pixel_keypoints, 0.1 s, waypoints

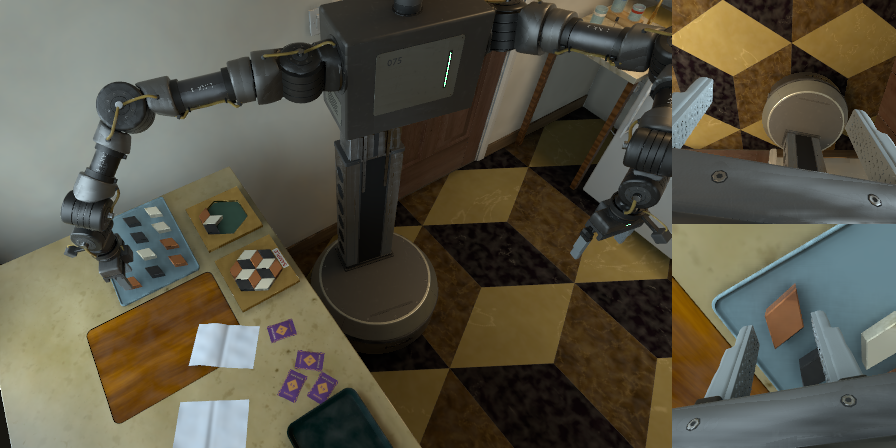R -550 140 1242, 2 60 80, -28 -76 58, 44. L 599 48 1079, 2 60 80, -94 29 -19, 110. Base. Camera 1108, -2 -60 -80

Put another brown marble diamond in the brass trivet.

R275545509 L784481500 B501500500
